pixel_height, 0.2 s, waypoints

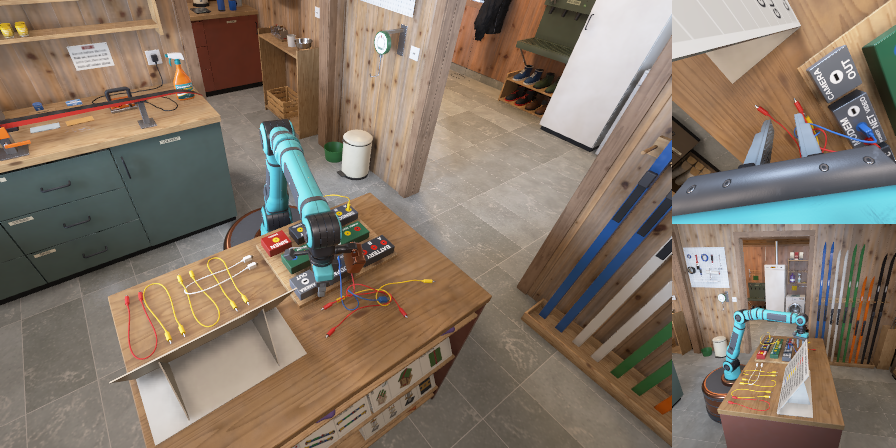R -10 828 636, -1 100 -1, -22 1 98, 30. Base. Camera 979, 3 67 74, 100 -4 0

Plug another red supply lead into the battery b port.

R325302116490456526500 B500500500
